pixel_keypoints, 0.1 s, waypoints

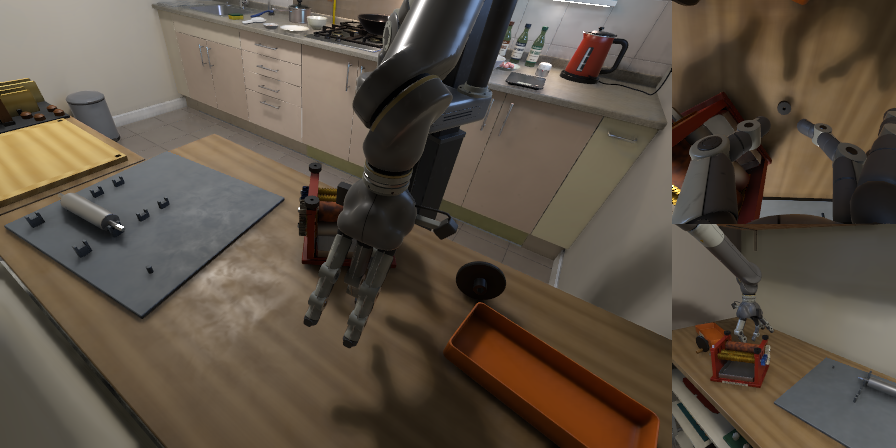R 51 81 523, -7 76 64, -47 54 -69, 36, tips 0 -31 175, 30 125 157, 0 28 178, -30 125 157. Base. Camera 480, 7 -76 -65

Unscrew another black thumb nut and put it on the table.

R540487502541543534516606465t500471500i500500500m500529500r500500500 B501500500
